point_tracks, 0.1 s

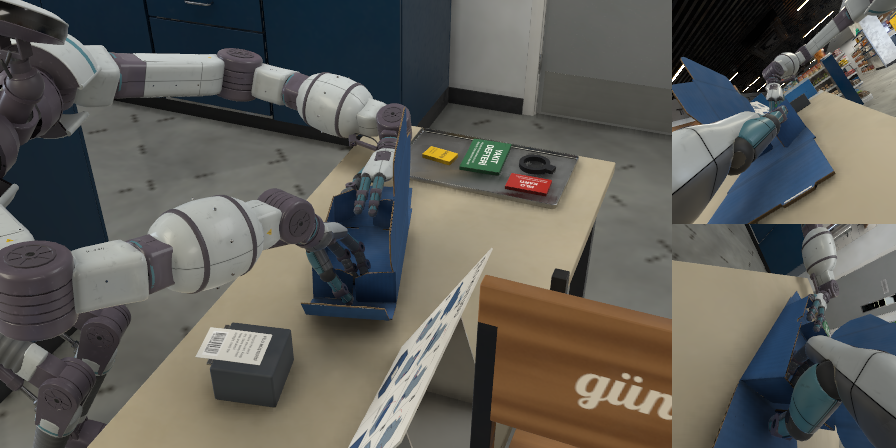R 29 116 1679, 48 81 33, 27 -49 83, 57, tips 21 18 154, 30 96 155, 6 95 154. L 83 -8 1946, -6 100 3, 18 -2 98, 33, tips 74 -128 91, 38 -173 125, 5 -188 127. Base. Camera 1084, -4 -82 -57
0: (320.2, 232.6, 1.640)
1: (344.9, 294.1, 1.647)
2: (355.2, 272.1, 1.711)
3: (0.021, 0.018, 0.154)
4: (0.030, 0.096, 0.155)
5: (0.006, 0.095, 0.154)
10: (375.2, 165.7, 1.943)
11: (373.4, 219.0, 1.972)
12: (370.2, 219.4, 1.920)
13: (0.074, -0.128, 0.091)
14: (0.038, -0.173, 0.125)
15: (0.005, -0.188, 0.127)
base: (0.000, 0.000, 0.000)

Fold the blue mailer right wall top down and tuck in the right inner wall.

0: (321.6, 232.8, 1.640)
1: (345.8, 294.7, 1.647)
2: (356.3, 272.4, 1.712)
3: (0.022, 0.018, 0.154)
4: (0.030, 0.098, 0.155)
5: (0.006, 0.096, 0.154)
10: (375.7, 169.8, 1.945)
11: (373.7, 222.7, 1.977)
12: (370.9, 223.8, 1.927)
13: (0.074, -0.128, 0.092)
14: (0.038, -0.176, 0.120)
15: (0.003, -0.184, 0.132)
